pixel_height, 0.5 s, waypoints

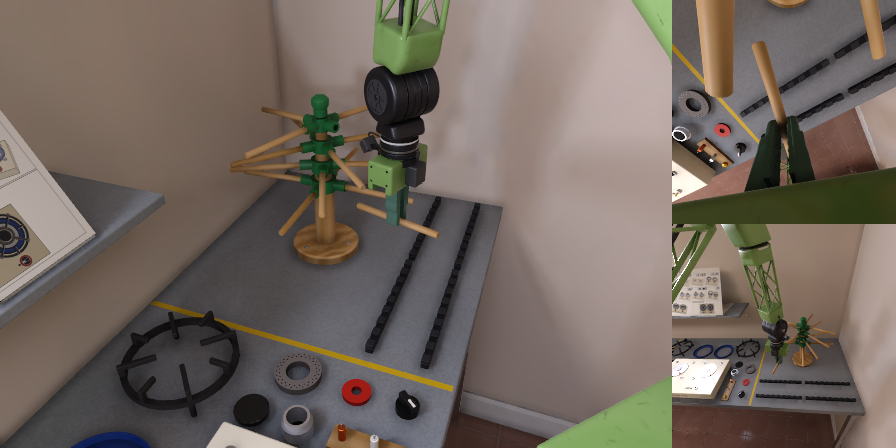R 95 502 775, 1 100 0, 63 0 77, 10. Base. Camera 688, -1 54 84, 100 3 0

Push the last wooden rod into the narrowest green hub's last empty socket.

R380154281498510497490
